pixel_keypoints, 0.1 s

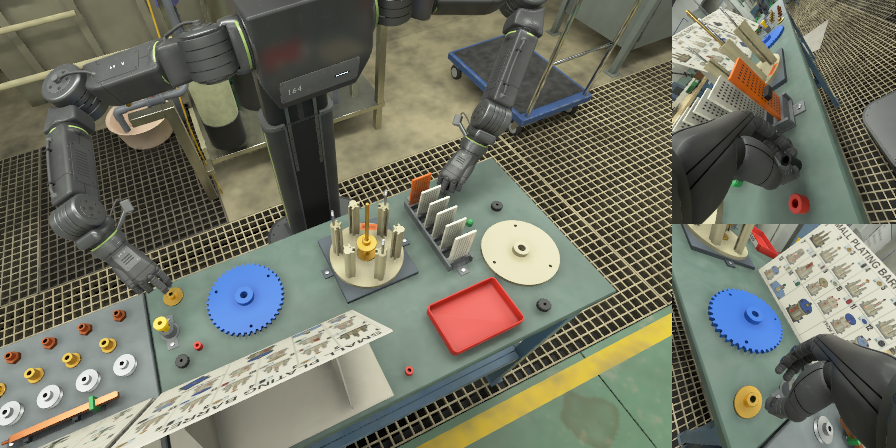R -379 122 839, 6 56 82, 81 46 -37, 29, tips 12 19 104, 20 60 106, 5 60 105, -8 33 55, -18 33 50. L 288 -95 1021, 5 56 82, 72 -59 36, 8, tips 12 -28 105, 21 -49 106, 5 -49 105, -8 -34 53, -18 -32 48. Base. Camera 824, -6 -56 -82

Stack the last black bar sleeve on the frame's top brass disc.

R296541500315574501331593499t500500501r500501499l500500500 L621380470613429472608436475t501490497i498507498m500503499r500500498l501500498 B500500500
